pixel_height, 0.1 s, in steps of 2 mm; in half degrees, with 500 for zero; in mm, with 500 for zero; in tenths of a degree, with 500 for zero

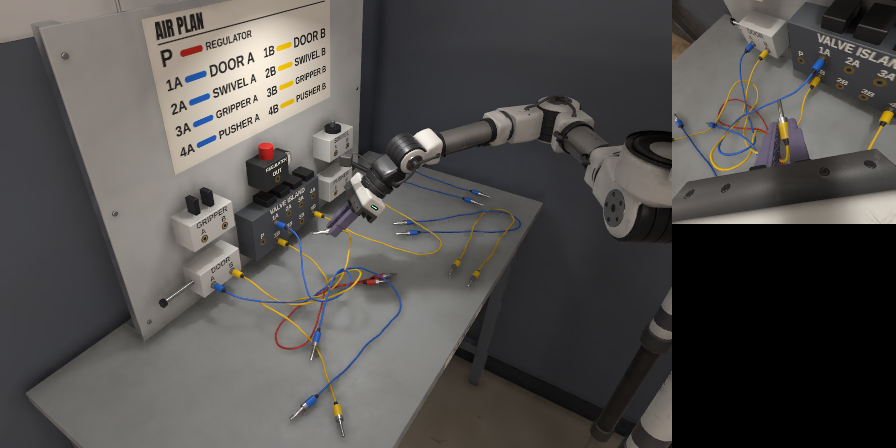R -2 603 847, -66 74 -15, -21 1 98, 13. Base. Camera 1576, 0 57 82, 100 0 0

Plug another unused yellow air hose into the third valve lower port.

R330216485500535500488
